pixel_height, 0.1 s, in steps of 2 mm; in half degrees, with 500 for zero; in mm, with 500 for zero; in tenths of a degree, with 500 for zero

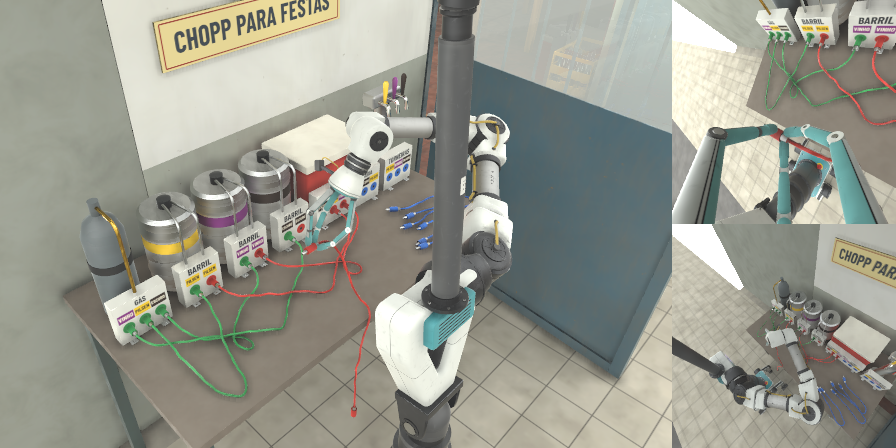R -46 864 1053, -46 83 -32, 68 56 47, 13, tips 0 -18 198, 5 3 198, -13 8 198. Base. Camera 1973, 0 61 79, 100 -1 0

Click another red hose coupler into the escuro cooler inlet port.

R314242555500500500487t499501500i487498495m515495495 B500500500
